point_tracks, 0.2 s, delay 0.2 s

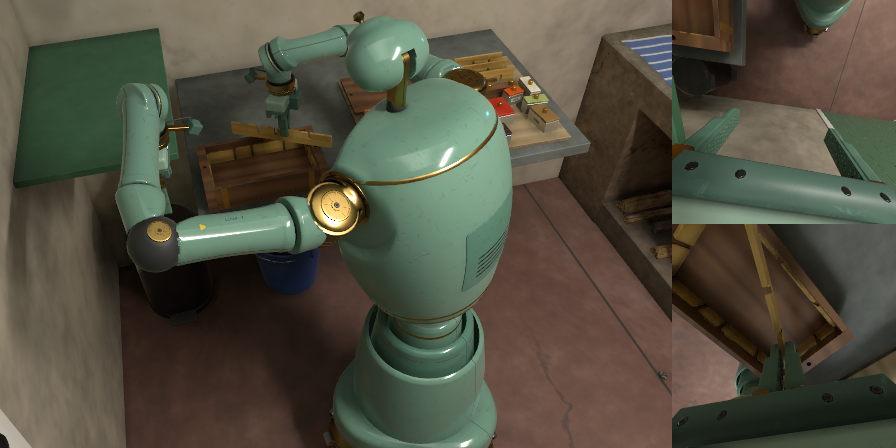R -128 -236 1602, 2 70 72, 25 -70 67, 5. L -352 -74 1323, 2 70 72, 18 70 -69, 110. Base. Camera 1124, -2 -69 -72
0: (280.1, 88.5, 1.516)
1: (282.6, 132.1, 1.594)
2: (285.6, 126.1, 1.610)
10: (152.2, 141.8, 1.237)
11: (165.0, 209.0, 1.279)
12: (165.0, 167.2, 1.368)
base: (0.000, 0.000, 0.000)

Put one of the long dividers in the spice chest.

0: (259.3, 103.2, 1.498)
1: (264.0, 145.8, 1.578)
2: (264.4, 140.7, 1.592)
10: (152.1, 141.9, 1.237)
11: (165.0, 209.0, 1.279)
12: (165.0, 167.3, 1.368)
